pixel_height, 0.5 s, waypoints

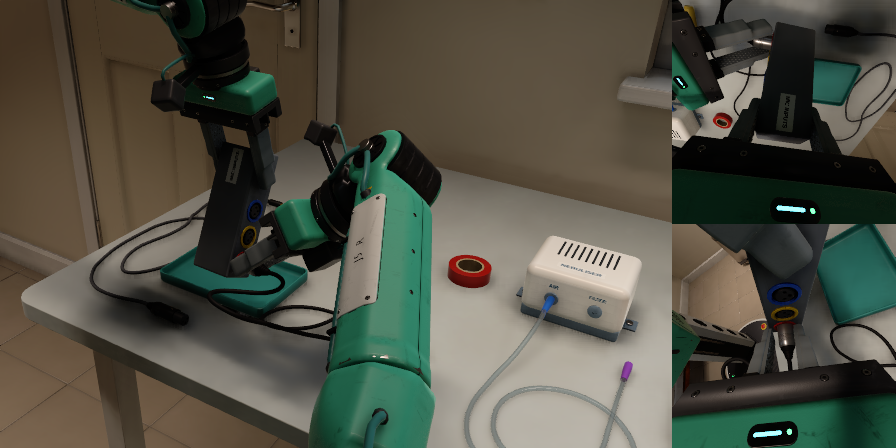R -85 410 680, -73 64 24, 55 33 77, 24. L -98 324 744, 15 98 16, -82 4 56, 55. Camera 537, 1 46 89, 100 -3 0

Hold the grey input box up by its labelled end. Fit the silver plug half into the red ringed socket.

R254265125500501500500 L244170214500500500490
